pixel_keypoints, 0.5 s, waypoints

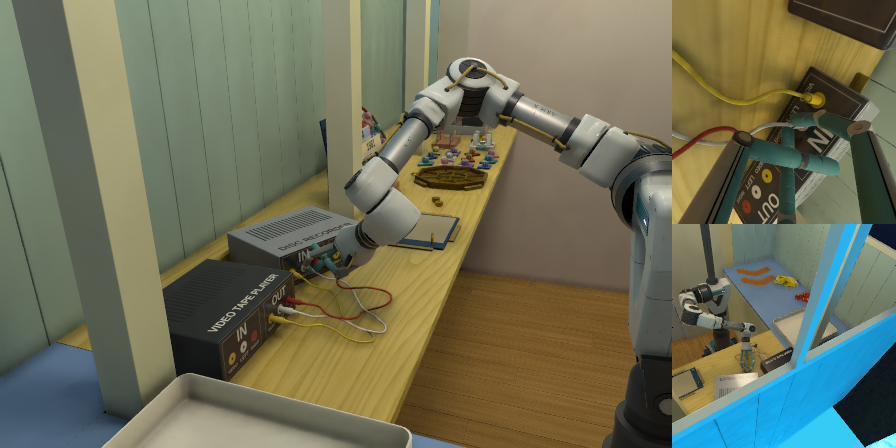R -43 109 1171, -50 42 75, -46 -87 18, 38, tips 0 52 156, 9 10 201, -7 9 201. Camera 553, -3 -93 -36

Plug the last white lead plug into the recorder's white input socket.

R507540501485586502474555500t500500501i495479495m498486496
